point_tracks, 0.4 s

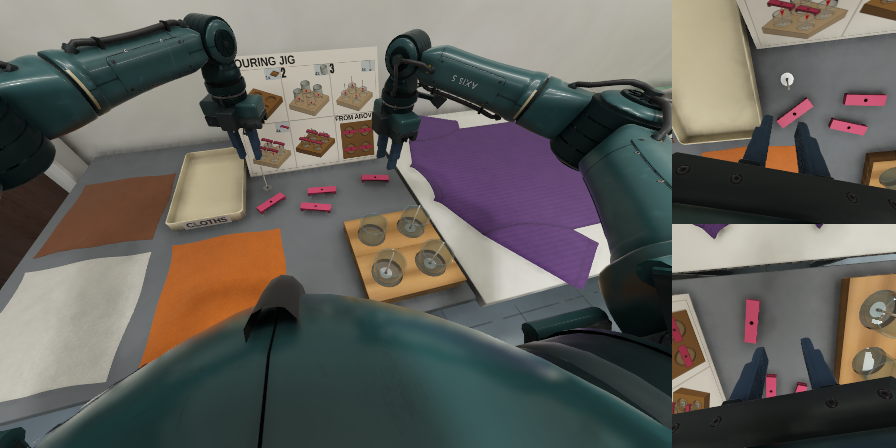R 123 -160 547, 0 63 78, 37 72 -58, 40. L -202 -166 524, 0 62 78, 100 8 -6, 27. Base. Head -12 52. Camera 447, 0 -62 -78
0: (395.9, 106.8, 0.454)
1: (379.3, 150.8, 0.565)
2: (391.7, 164.4, 0.530)
10: (229.8, 97.5, 0.430)
11: (258.6, 152.5, 0.522)
12: (239.0, 151.3, 0.525)
base: (0.000, 0.000, 0.000)
head: (-0.201, 0.900)

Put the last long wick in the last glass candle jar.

0: (390.4, 104.5, 0.486)
1: (378.5, 146.0, 0.598)
2: (384.0, 159.6, 0.561)
10: (237.2, 98.8, 0.454)
11: (263.5, 151.1, 0.547)
12: (244.7, 150.0, 0.550)
head: (-0.199, 0.899)
